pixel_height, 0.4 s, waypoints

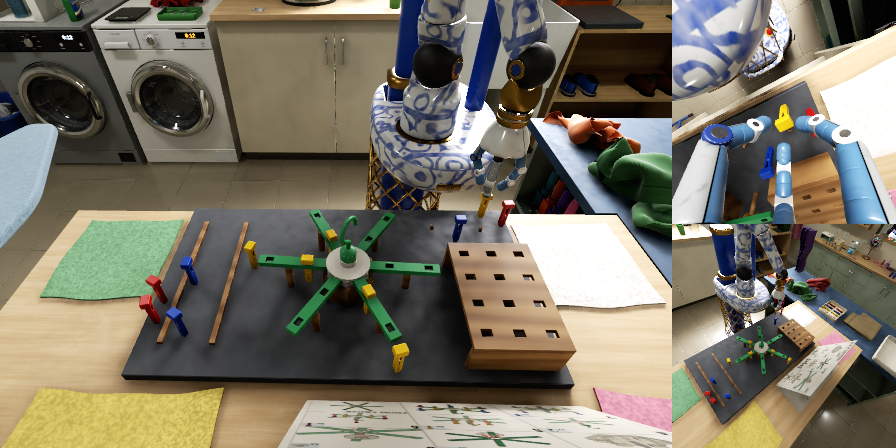R 322 504 649, 0 100 0, 53 0 -85, 32, tips 0 -25 147, 21 12 147, -21 12 147. Base. Camera 614, -1 69 73, 100 1 0

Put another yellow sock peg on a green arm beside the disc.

R487192088499499499501t500500500i500500500m499500500 B500500500
